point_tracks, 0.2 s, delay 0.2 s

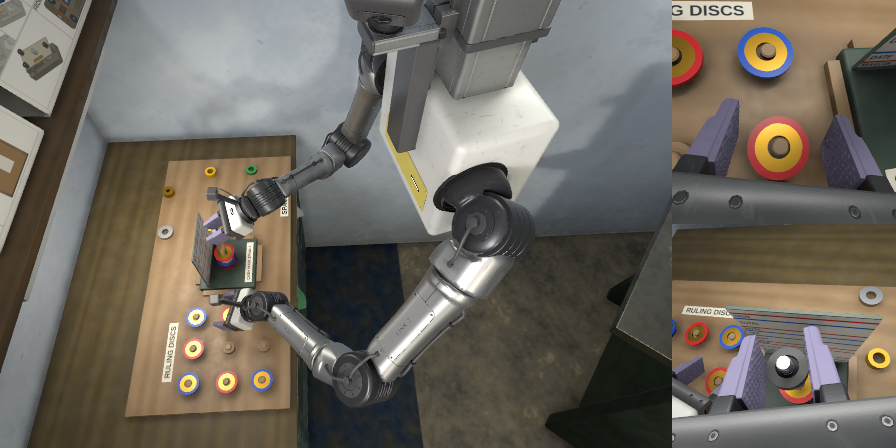R -310 20 1160, -82 49 30, -31 -82 49, 34. L -291 232 1218, -75 19 63, 20 -84 50, 70. Base. Camera 2068, -1 -51 -86
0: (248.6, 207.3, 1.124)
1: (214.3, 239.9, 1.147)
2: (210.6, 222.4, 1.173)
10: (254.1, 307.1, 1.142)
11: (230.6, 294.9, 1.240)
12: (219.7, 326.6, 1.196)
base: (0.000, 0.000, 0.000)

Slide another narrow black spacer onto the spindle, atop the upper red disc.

0: (253.2, 224.1, 1.192)
1: (221.5, 253.7, 1.220)
2: (218.2, 238.9, 1.243)
10: (255.2, 308.6, 1.148)
11: (230.6, 300.0, 1.241)
12: (222.3, 324.2, 1.207)
